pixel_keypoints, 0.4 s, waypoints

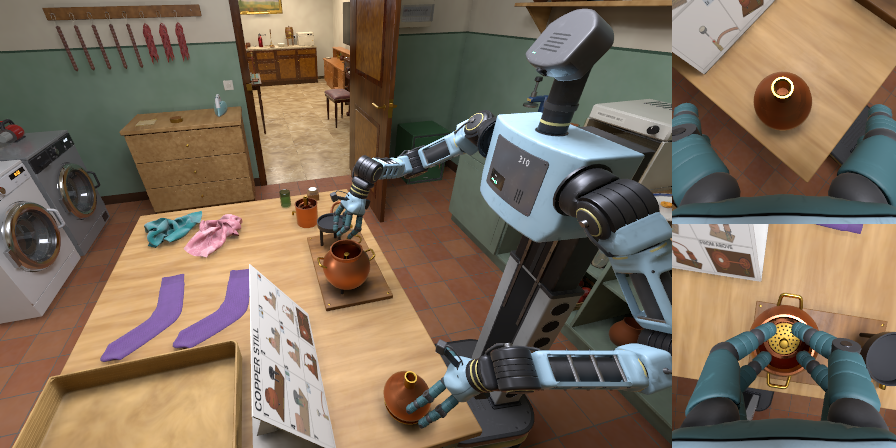R 22 23 1044, -35 85 39, -39 -51 77, 14, tips 19 -15 131, 19 15 131, -19 22 131, -19 -23 131. L 218 364 726, -44 48 76, 61 -46 65, 112, tips 19 89 118, 19 -89 117, -19 -89 117, -19 89 117. Base. Camera 867, -2 -82 -57

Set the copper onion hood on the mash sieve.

R519461500509514496503504504t500499500i500500500m500500500r500500500 L613741579590717565566782572t500487507i500518511m500518511r500482511
